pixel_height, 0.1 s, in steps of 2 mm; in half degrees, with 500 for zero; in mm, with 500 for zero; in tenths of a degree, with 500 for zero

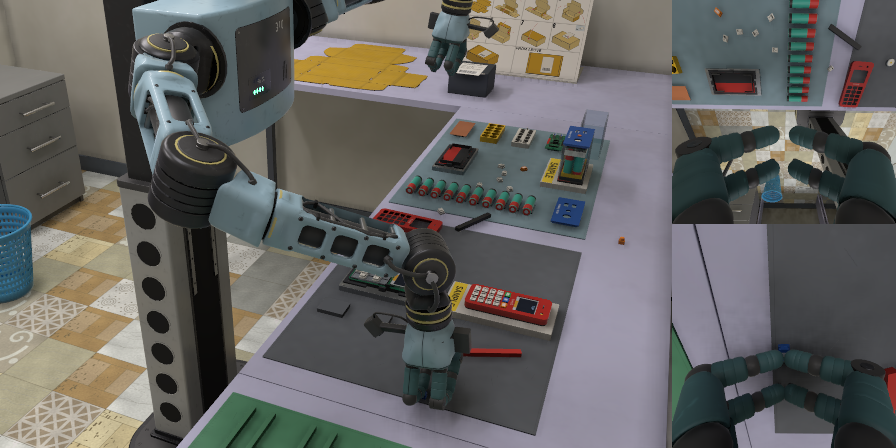R 140 690 762, 12 99 -5, 37 0 93, 0, tips 19 -8 108, 19 8 109, -19 7 108, -19 -6 109. L 224 442 1465, -11 99 5, -39 0 -92, 7, tips 19 12 109, 19 -12 109, -19 -12 109, -19 12 109. Base. Camera 1492, 0 48 88, 100 0 0

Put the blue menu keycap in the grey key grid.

R434398401500500500500t500501499i500498499m500499499r500502499 L442075525500500500499t500500500i500500500m500500500r500500500
